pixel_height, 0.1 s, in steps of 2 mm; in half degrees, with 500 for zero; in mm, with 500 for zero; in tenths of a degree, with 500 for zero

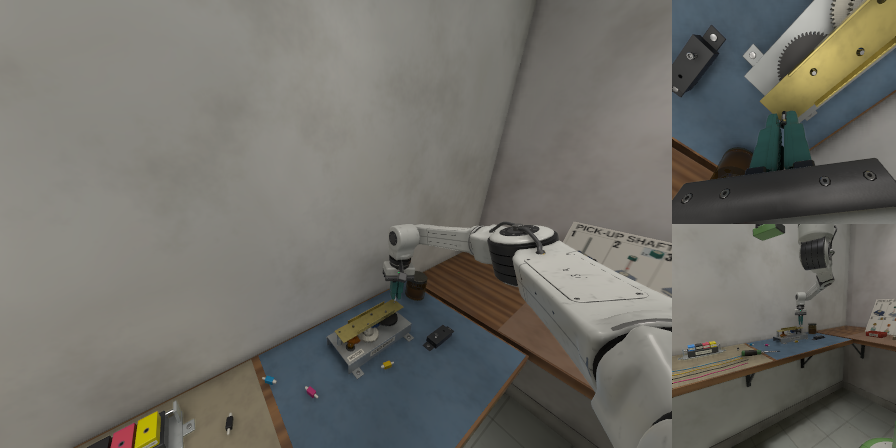R 210 525 640, 0 100 0, -100 0 -2, 9. Base. Camera 1531, 0 37 93, 100 0 0

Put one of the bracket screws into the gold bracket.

R394294500501500500491 B500500500
